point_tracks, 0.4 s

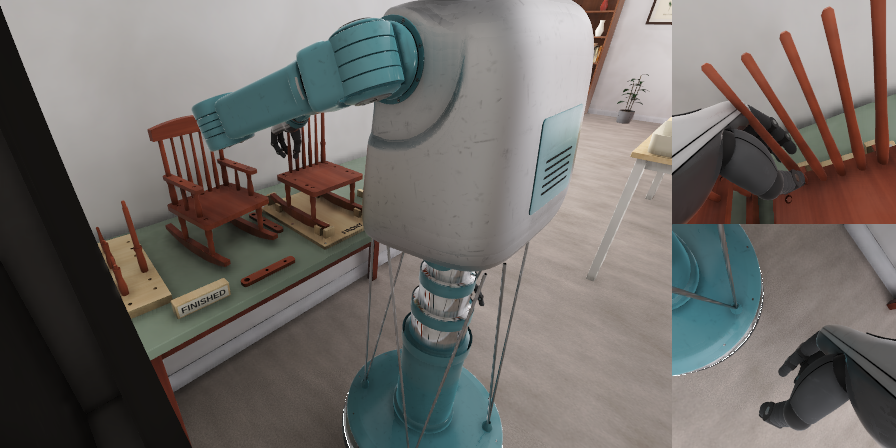R 450 261 1176, 50 87 -2, -56 34 76, 24, tips 15 19 124, 16 74 126, 6 43 74. L -137 -211 1071, 9 73 68, 85 30 -43, 22, tips 15 -28 124, 24 -64 125, 6 -65 125. Base. Camera 1260, 0 -87 -49
0: (453.9, 270.9, 1.178)
1: (478.2, 301.6, 1.159)
2: (466.7, 303.9, 1.193)
3: (0.015, 0.019, 0.124)
4: (0.016, 0.074, 0.126)
5: (0.006, 0.043, 0.074)
10: (281.3, 115.0, 0.989)
11: (294.6, 153.9, 1.062)
12: (283.5, 151.0, 1.080)
13: (0.015, -0.028, 0.124)
14: (0.024, -0.064, 0.125)
15: (0.006, -0.065, 0.125)
base: (0.000, 0.000, 0.000)

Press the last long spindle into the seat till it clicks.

3: (0.015, 0.019, 0.125)
5: (0.006, 0.043, 0.075)
10: (278.7, 107.9, 0.971)
11: (292.2, 148.7, 1.041)
12: (280.3, 145.6, 1.060)
13: (0.015, -0.027, 0.124)
14: (0.024, -0.066, 0.125)
15: (0.006, -0.066, 0.125)
